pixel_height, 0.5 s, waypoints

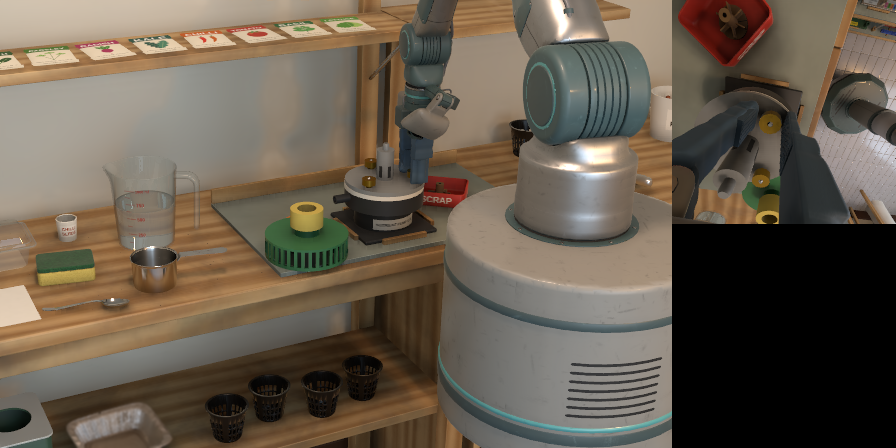R 162 751 1914, 0 100 0, 34 1 -94, 33. Base. Camera 867, 1 41 91, 100 -2 0

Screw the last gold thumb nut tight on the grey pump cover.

R416175114500494500483 B500500500
